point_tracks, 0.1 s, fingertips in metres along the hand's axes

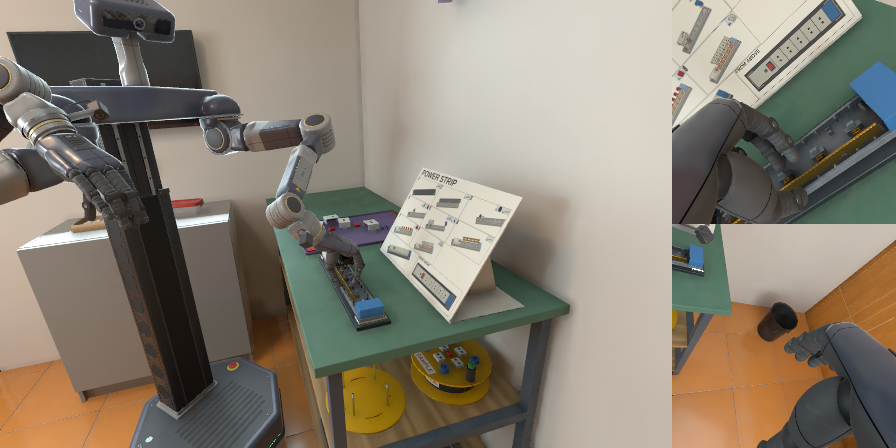R -368 -14 544, 7 94 33, 93 6 -35, 96, tips 15 -12 123, 21 106 124, 4 106 125, -13 107 122, -28 104 102. L 29 140 826, 15 91 37, -97 22 -14, 23, tips 15 -24 125, 24 -62 126, 6 -61 125, -10 -40 63, -22 -39 59. Base. Camera 454, -6 -94 -33
0: (90.4, 140.7, 0.505)
1: (89.4, 213.2, 0.565)
2: (138.1, 216.6, 0.524)
3 thumb: (0.015, -0.012, 0.123)
4 index: (0.021, 0.106, 0.124)
5 middle: (0.004, 0.106, 0.125)
6 ring: (-0.013, 0.107, 0.122)
7 little: (-0.028, 0.104, 0.102)
10: (339.4, 235.7, 0.781)
11: (338.2, 280.7, 0.823)
12: (354.6, 276.6, 0.829)
13 thumb: (0.015, -0.024, 0.125)
14 index: (0.024, -0.062, 0.126)
15 middle: (0.006, -0.061, 0.125)
16 ring: (-0.010, -0.040, 0.063)
17 little: (-0.022, -0.039, 0.059)
base: (0.000, 0.000, 0.000)

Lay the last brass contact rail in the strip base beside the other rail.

0: (90.6, 140.7, 0.505)
1: (89.5, 213.2, 0.565)
2: (138.3, 216.6, 0.524)
10: (339.8, 226.1, 0.789)
11: (340.0, 270.8, 0.832)
12: (353.6, 267.4, 0.837)
13 thumb: (0.015, -0.032, 0.124)
16 ring: (-0.010, -0.040, 0.065)
17 little: (-0.021, -0.039, 0.060)
